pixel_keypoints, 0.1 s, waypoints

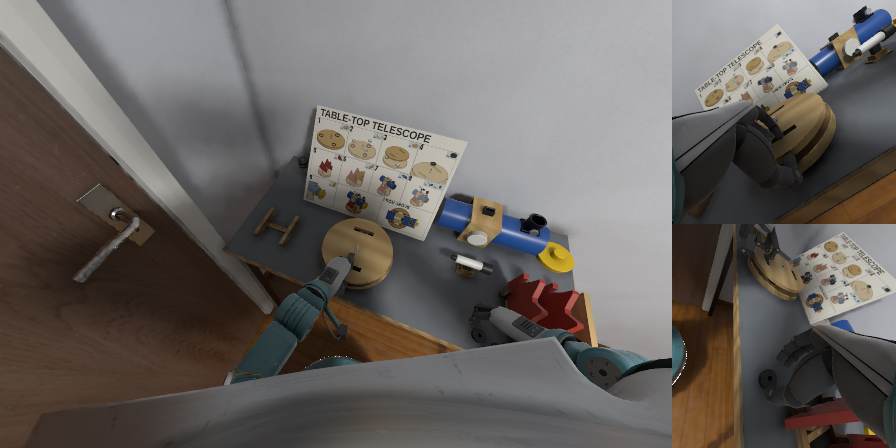R 351 255 562, 0 56 83, -46 -74 50, 43, tips 15 18 124, 24 76 125, 6 76 125. L 32 140 656, 30 27 92, -35 92 -16, 17, tips 17 -25 107, 17 -70 108, 7 -45 63. Base. Camera 653, 0 -56 -83

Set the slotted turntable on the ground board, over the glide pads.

R681645500660683497637641503t500500500i500500500m500500500 L497570496507587497513563498t500501499i499498501m500500500 B500500500
